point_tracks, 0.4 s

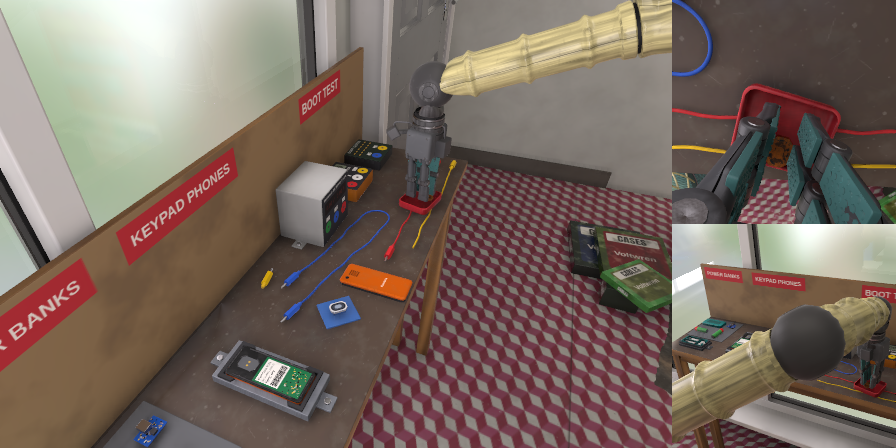R 189 -80 981, 2 81 59, 60 -48 64, 19. Camera 1343, -2 -80 -59
0: (425.5, 137.5, 0.911)
1: (415.8, 191.1, 0.969)
2: (424.1, 183.5, 0.994)

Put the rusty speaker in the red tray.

0: (424.5, 144.4, 0.920)
1: (415.3, 196.7, 0.979)
2: (422.9, 189.7, 1.002)
